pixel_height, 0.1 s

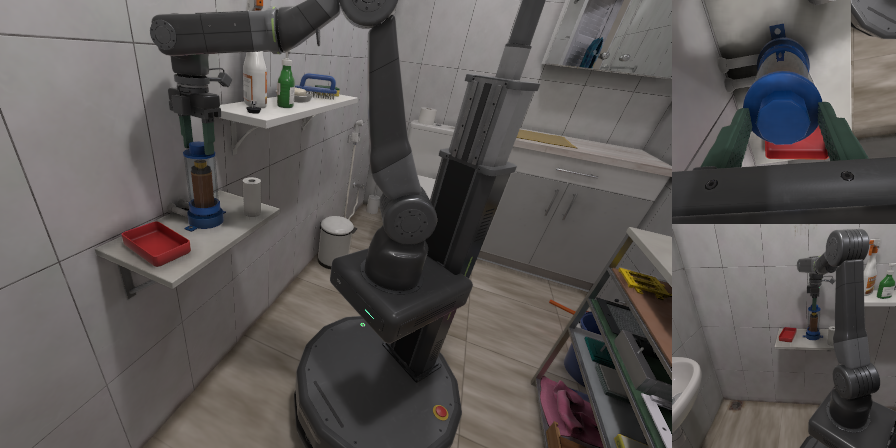R -301 241 746, 0 100 0, 88 0 -47, 58. Base. Camera 443, 5 49 87, 99 -11 0

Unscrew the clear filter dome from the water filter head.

R198145202500500500475
